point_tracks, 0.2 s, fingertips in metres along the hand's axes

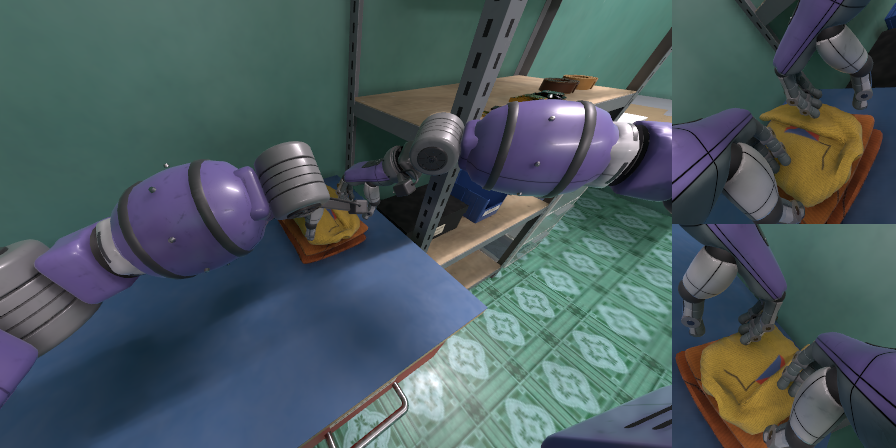R 44 -36 511, -8 65 76, -79 -50 35, 42, tips 15 18 124, 21 75 126, 4 75 125, -12 75 122. L -51 0 470, -8 65 76, 1 76 -65, 41, tips 15 -19 124, 21 -75 126, 4 -75 126, -13 -75 122. Base. Head -14 41. Camera 1191, 0 -75 -66
0: (363.5, 162.1, 0.421)
1: (365.7, 213.7, 0.501)
2: (343.5, 200.7, 0.522)
3 thumb: (0.015, 0.018, 0.124)
4 index: (0.021, 0.075, 0.126)
5 middle: (0.004, 0.075, 0.125)
6 ring: (-0.012, 0.075, 0.122)
10: (310.7, 177.3, 0.379)
11: (309.8, 234.7, 0.450)
12: (311.5, 212.5, 0.490)
13 thumb: (0.015, -0.019, 0.124)
14 index: (0.021, -0.075, 0.126)
15 middle: (0.004, -0.075, 0.126)
16 ring: (-0.013, -0.075, 0.122)
base: (0.000, 0.000, 0.000)
head: (-0.250, 0.720)

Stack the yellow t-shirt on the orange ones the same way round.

0: (365.9, 166.8, 0.430)
1: (365.6, 215.1, 0.514)
2: (344.7, 202.0, 0.533)
3 thumb: (0.015, 0.019, 0.124)
4 index: (0.021, 0.074, 0.126)
5 middle: (0.004, 0.074, 0.125)
6 ring: (-0.012, 0.073, 0.122)
10: (312.1, 183.8, 0.386)
11: (310.2, 237.6, 0.461)
12: (311.8, 215.6, 0.498)
13 thumb: (0.015, -0.020, 0.124)
14 index: (0.021, -0.074, 0.126)
15 middle: (0.004, -0.074, 0.126)
16 ring: (-0.013, -0.074, 0.122)
head: (-0.252, 0.720)
